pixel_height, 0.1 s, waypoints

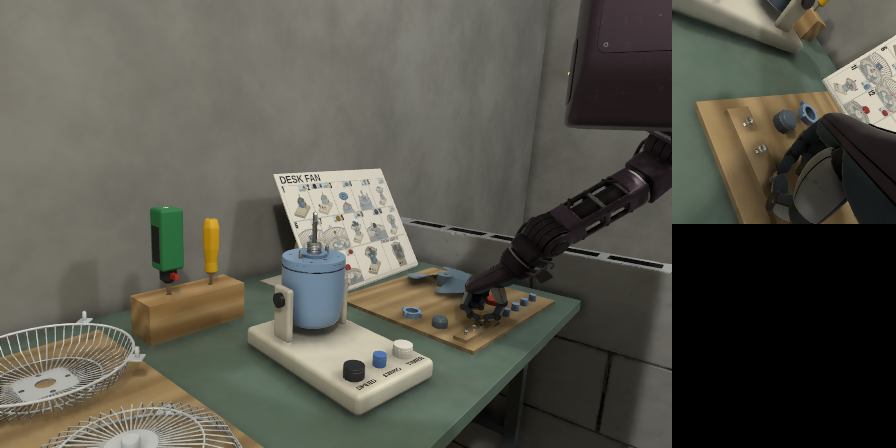R 289 339 818, 2 100 7, -96 0 30, 0, tips 14 29 91, 16 46 92, 5 36 59, -8 34 52, -18 33 48. Base. Camera 363, 1 20 98, 100 -4 0

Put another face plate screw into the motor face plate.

R480313038500500501501t500502499i500498499m500500501r500499501l500500501 B500500500
